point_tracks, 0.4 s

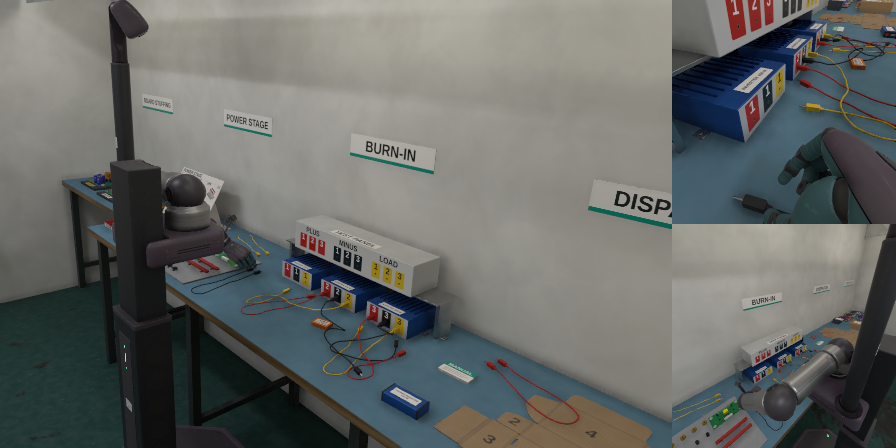R -356 169 2220, 34 67 66, 75 23 -63, 15, tips 15 26 124, 15 68 126, 6 43 74, -10 40 66, -21 39 59. Base. Camera 887, 5 -95 -29
0: (236.7, 244.7, 2.141)
1: (247.3, 262.2, 2.230)
2: (252.6, 264.5, 2.209)
3: (0.015, 0.026, 0.124)
4: (0.015, 0.068, 0.126)
5: (0.006, 0.043, 0.074)
6: (-0.010, 0.040, 0.066)
7: (-0.021, 0.039, 0.059)
base: (0.000, 0.000, 0.000)

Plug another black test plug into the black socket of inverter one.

0: (241.5, 248.1, 2.162)
1: (252.0, 265.5, 2.249)
2: (255.8, 267.1, 2.234)
3: (0.016, 0.031, 0.123)
4: (0.016, 0.062, 0.125)
5: (0.006, 0.043, 0.073)
6: (-0.010, 0.040, 0.065)
7: (-0.020, 0.039, 0.059)
